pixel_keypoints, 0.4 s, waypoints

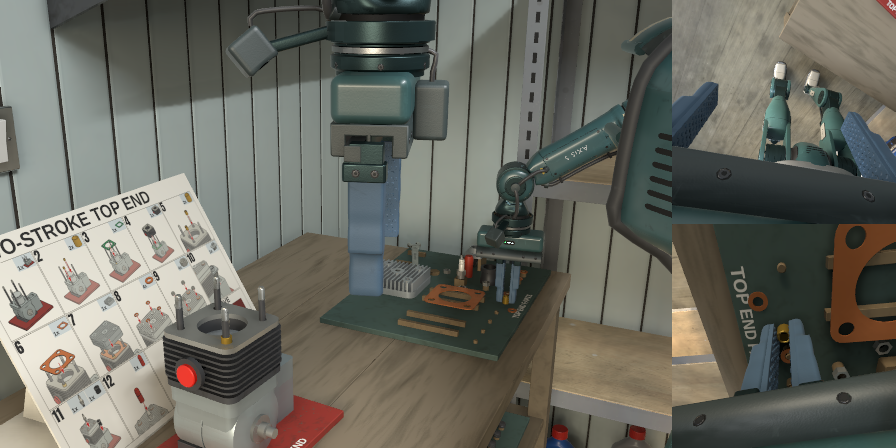R 306 127 1259, 0 95 30, -94 -10 32, 11. L 29 15 491, 0 96 29, 17 -29 94, 110. Base. Camera 516, 0 -96 -29

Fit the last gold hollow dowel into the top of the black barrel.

R664485484666584485651581484 B500500500
